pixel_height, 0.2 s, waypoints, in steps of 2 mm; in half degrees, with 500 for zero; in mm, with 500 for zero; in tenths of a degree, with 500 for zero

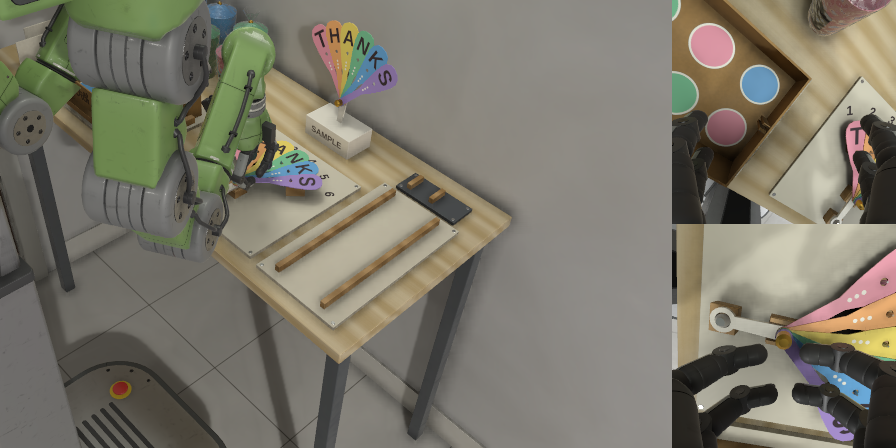R -83 838 1001, 0 100 0, 49 0 87, 24, tips 18 -20 131, 18 20 130, -18 14 130, -18 -13 130. L -251 759 1188, 21 96 18, 97 -20 -11, 126, tips 18 74 147, 18 -74 147, -18 -74 147, -18 74 147. Base. Camera 1671, 6 68 73, 100 -9 0

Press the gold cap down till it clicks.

R297174446500500500541t500479512i500520513m500527513r500473513 L166075456500500500500 B500500500
